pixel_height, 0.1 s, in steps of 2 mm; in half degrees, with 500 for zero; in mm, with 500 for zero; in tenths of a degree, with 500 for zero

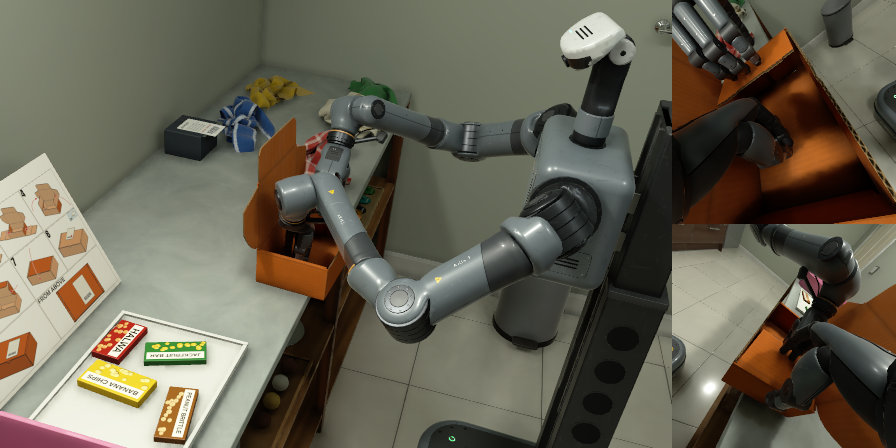R 78 821 1477, -2 100 -8, -32 -8 -94, 63, tips 17 7 123, 27 86 124, 6 86 125, -16 87 121. L 15 905 1348, -3 99 -16, -13 -16 -98, 0, tips 16 -41 123, 24 -52 123, 6 -50 124, -13 -51 121. Base. Camera 1723, 5 51 86, 99 -11 0

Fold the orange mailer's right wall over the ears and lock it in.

R330208445502500499499t500500500i500500500m500500500r500500501 L298266405499500500501t500498499i500497502m500500500r500500500 B500500500
